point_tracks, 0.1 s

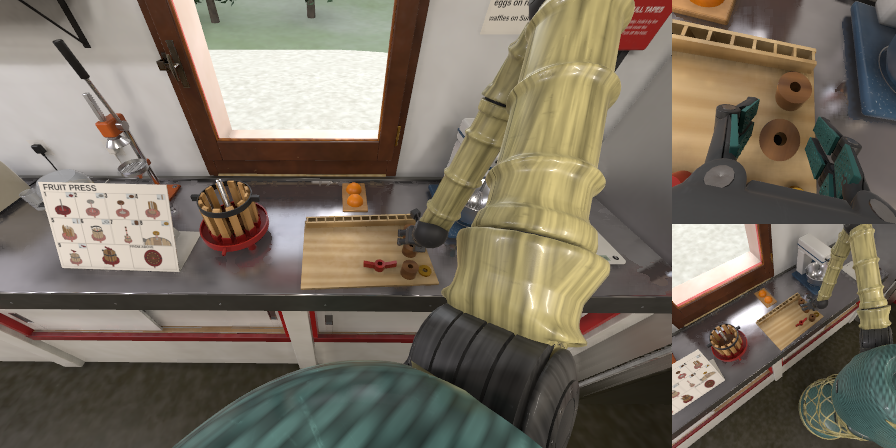R 270 55 908, 9 15 99, 99 9 -10, 72. Base. Head -40 45. Camera 753, 0 -71 -71
0: (419.5, 235.2, 0.789)
1: (398.2, 237.2, 0.912)
2: (424.7, 239.8, 0.903)
base: (0.000, 0.000, 0.000)
head: (-0.698, 0.785)

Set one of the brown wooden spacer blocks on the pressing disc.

0: (418.7, 237.5, 0.798)
1: (397.7, 239.1, 0.921)
2: (424.0, 241.7, 0.912)
head: (-0.696, 0.785)
